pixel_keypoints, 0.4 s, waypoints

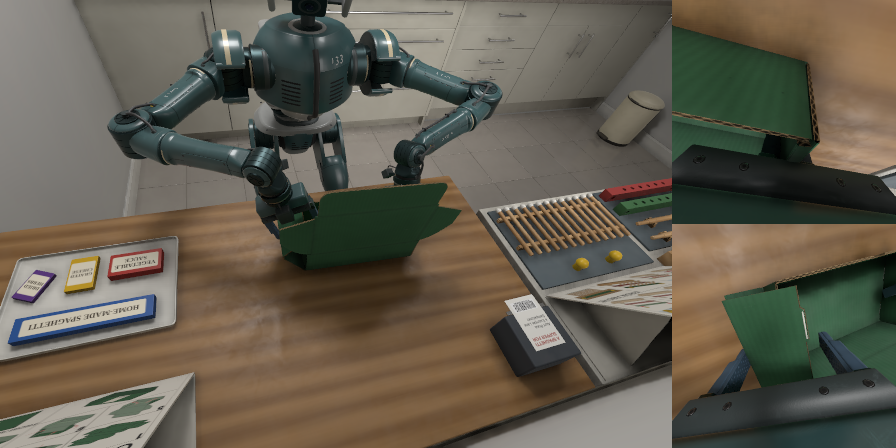R -95 8 797, 23 57 79, 95 -30 -6, 93. L 182 10 906, 0 88 47, 97 -11 22, 10. Base. Camera 712, 10 -63 -77

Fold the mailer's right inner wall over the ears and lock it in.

R443452489452508496489480474 L567448508567506506560508508
